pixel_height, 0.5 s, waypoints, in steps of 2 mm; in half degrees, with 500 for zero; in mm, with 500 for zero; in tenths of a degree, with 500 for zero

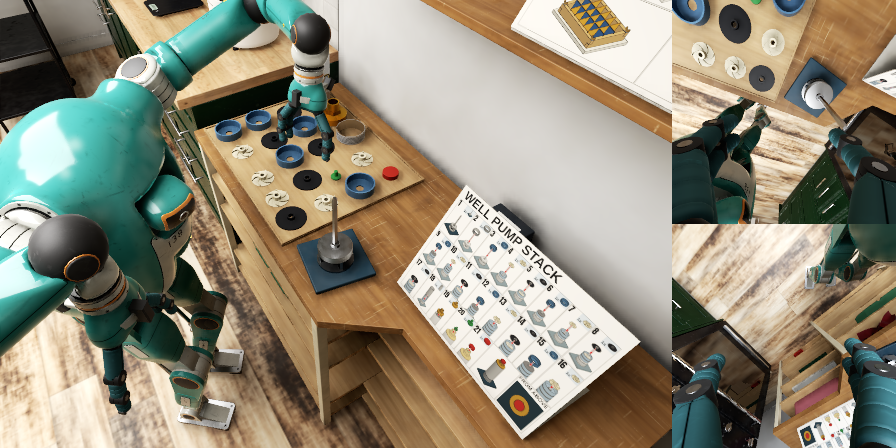R -276 595 283, 0 100 -1, 10 1 99, 126, tips 0 -75 146, 12 74 147, -12 74 147. L -71 621 783, -9 99 -13, 77 -1 -63, 100, tips 0 59 147, 12 -58 148, -12 -58 148. Base. Camera 1730, 0 75 66, 100 1 0

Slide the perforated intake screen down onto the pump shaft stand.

R143350568500500500500 L321127532491440504510t500505498i500494499m500494499 B500500500
